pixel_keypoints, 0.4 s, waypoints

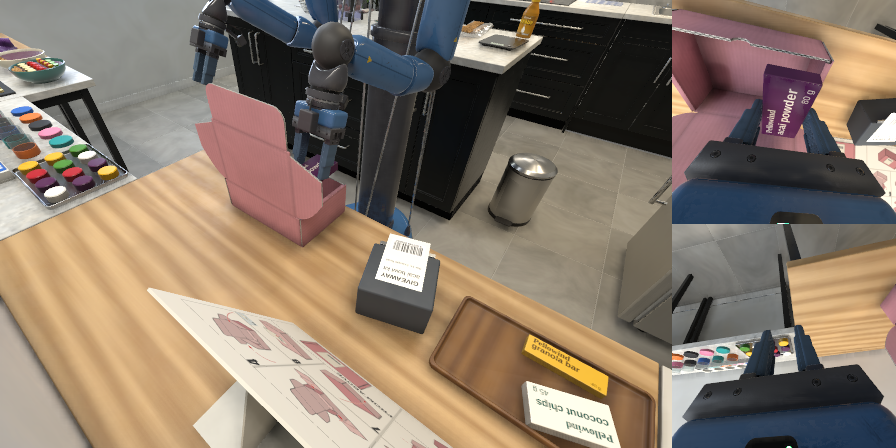R -372 -404 886, -32 89 32, 79 44 -43, 30. L -52 -117 657, -21 87 45, 80 42 -44, 57. Base. Camera 1293, 2 -74 -68

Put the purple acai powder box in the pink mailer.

R375214500 L440318590444407586422393578 B500500500
